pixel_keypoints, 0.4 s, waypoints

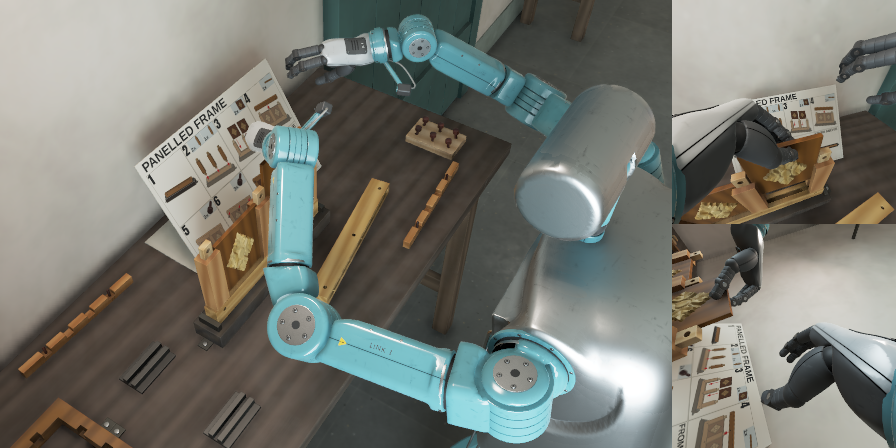R -56 -287 1439, -71 29 65, -70 -10 -71, 60, tips 15 9 124, 21 84 125, 4 85 125. L -98 -141 1374, 28 14 95, 88 36 -31, 3, tips 16 -36 125, 22 -53 125, 3 -55 125. Base. Camera 1239, 0 -65 -76

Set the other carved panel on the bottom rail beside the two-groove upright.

R515237500486285501454269498t500500500i500500500m501500500 L424398534452421532444417531t504486496i499510496m500503499 B500500500
